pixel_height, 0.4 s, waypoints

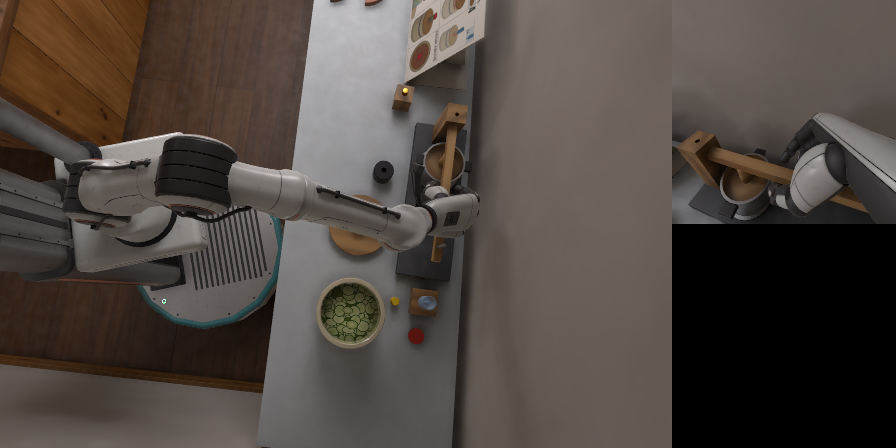R 291 1035 263, 7 84 54, 99 1 -16, 23, tips 21 35 177, 22 98 178, 9 62 103, -14 58 91, -30 56 84. Base. Camera 1209, 1 99 16, 100 -1 0

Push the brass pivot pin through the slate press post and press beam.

R447187190500500500499t500499500i500499500m500500503r500499503l500499501 B500500500
